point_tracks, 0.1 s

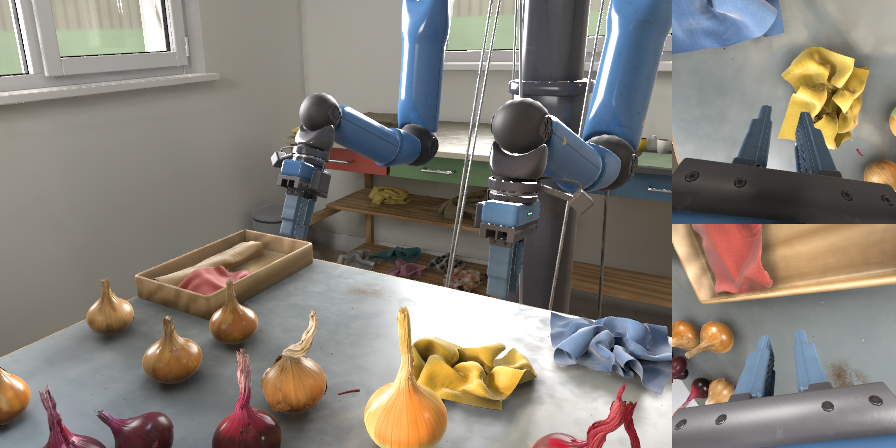R -77 13 1075, -21 98 -5, 53 16 83, 24. L 237 87 831, -5 98 20, -60 13 -79, 28. Base. Camera 452, -3 -95 -31
0: (306.9, 166.4, 1.081)
1: (285.7, 228.0, 1.057)
2: (300.0, 231.6, 1.094)
10: (511.5, 200.9, 0.807)
11: (495.6, 287.9, 0.812)
12: (508.2, 280.7, 0.850)
base: (0.000, 0.000, 0.000)

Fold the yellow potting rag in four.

0: (316.5, 166.3, 1.056)
1: (297.6, 230.7, 1.037)
2: (312.1, 232.8, 1.074)
10: (516.5, 201.8, 0.803)
11: (500.5, 289.2, 0.808)
12: (513.0, 281.9, 0.846)
